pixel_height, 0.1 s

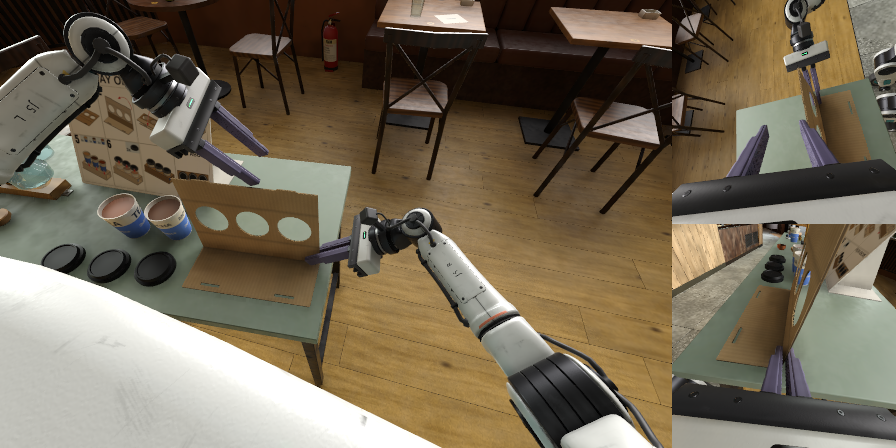R -54 558 345, -82 56 11, 14 1 99, 7. L -153 350 421, 52 84 15, -15 26 -95, 56. Base. Head 23 52. Camera 577, 0 78 62, 100 0 0

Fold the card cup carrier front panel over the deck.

R312257014501501498499 L255179200484499506500 B500500500 E499500
